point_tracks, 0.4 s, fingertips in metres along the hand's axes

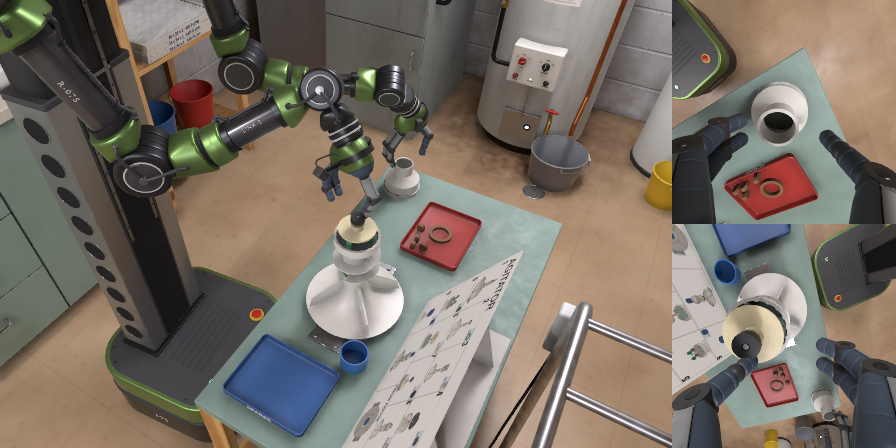R 29 -43 1033, 0 70 71, -72 -49 49, 63, tips 0 -38 145, 12 43 146, -12 43 146. L 189 -184 1405, 0 70 71, 91 -29 29, 78, tips 0 48 145, 12 -47 146, -12 -47 147. Base. Camera 1722, 0 -70 -71
0: (350.8, 152.7, 0.947)
1: (365.7, 211.4, 1.013)
2: (334.4, 191.6, 1.053)
3 thumb: (0.000, -0.038, 0.145)
4 index: (0.012, 0.043, 0.146)
5 middle: (-0.012, 0.043, 0.146)
10: (410.6, 116.1, 1.320)
11: (421.7, 149.6, 1.419)
12: (389.7, 158.9, 1.391)
13 thumb: (0.000, 0.048, 0.145)
14 index: (0.012, -0.047, 0.146)
15 middle: (-0.012, -0.047, 0.147)
base: (0.000, 0.000, 0.000)

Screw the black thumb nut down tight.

0: (330.3, 157.1, 0.939)
1: (347.0, 215.6, 1.005)
2: (315.6, 196.5, 1.043)
3 thumb: (0.000, -0.045, 0.146)
4 index: (0.012, 0.042, 0.146)
10: (409.5, 115.8, 1.316)
11: (420.7, 149.3, 1.416)
12: (388.7, 158.6, 1.387)
14 index: (0.012, -0.048, 0.146)
base: (0.000, -0.001, -0.003)
